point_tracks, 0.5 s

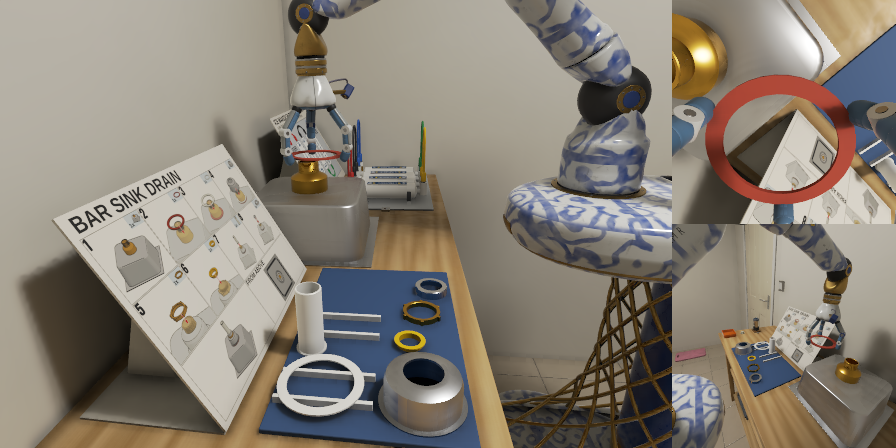R -41 -141 861, 3 94 34, 16 34 -93, 107, tips 0 -65 147, 52 30 146, -52 30 146. Base. Camera 1202, -4 -94 -35
0: (311.3, 90.3, 0.820)
1: (311.1, 147.2, 0.920)
2: (318.3, 158.9, 0.802)
3: (0.000, -0.065, 0.147)
4: (0.052, 0.030, 0.146)
5: (-0.052, 0.030, 0.146)
base: (0.000, 0.000, 0.000)

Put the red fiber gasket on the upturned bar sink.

0: (303.5, 85.3, 0.920)
1: (294.4, 138.5, 1.006)
2: (319.2, 144.7, 0.917)
3: (0.000, -0.063, 0.147)
4: (0.047, 0.027, 0.147)
5: (-0.048, 0.027, 0.147)
